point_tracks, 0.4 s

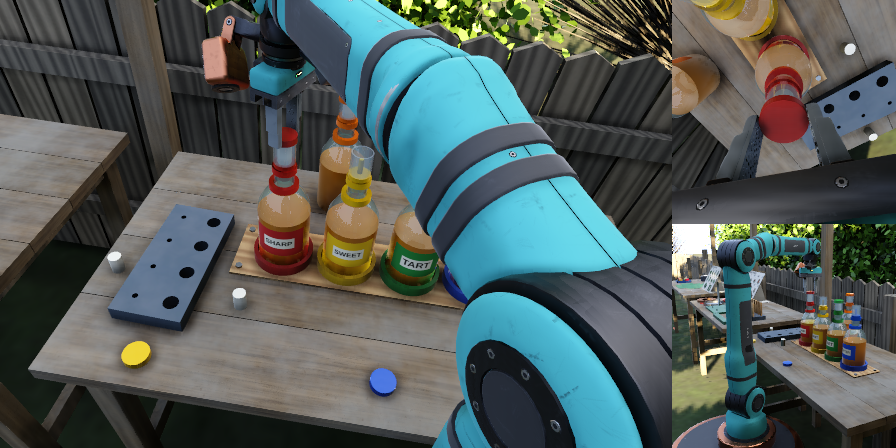R -84 -148 712, -9 72 69, -46 58 -67, 42. Camera 691, 9 -72 -69
0: (283.6, 59.3, 0.629)
1: (293.2, 123.2, 0.733)
2: (272.4, 140.3, 0.691)

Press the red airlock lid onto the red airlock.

0: (284.2, 63.1, 0.633)
1: (291.7, 127.6, 0.733)
2: (274.9, 141.6, 0.699)
